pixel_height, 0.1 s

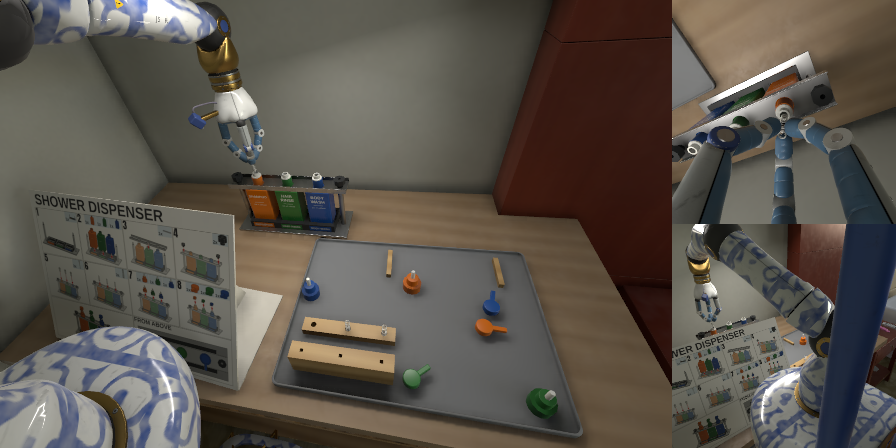R -230 341 619, 2 100 -6, -41 6 91, 5, tips 0 -12 147, 8 5 147, -9 5 146. Base. Camera 538, -6 68 73, 100 9 0

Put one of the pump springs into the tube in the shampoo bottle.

R250158190500500499495t500502498i496498498m504498498 B500500500
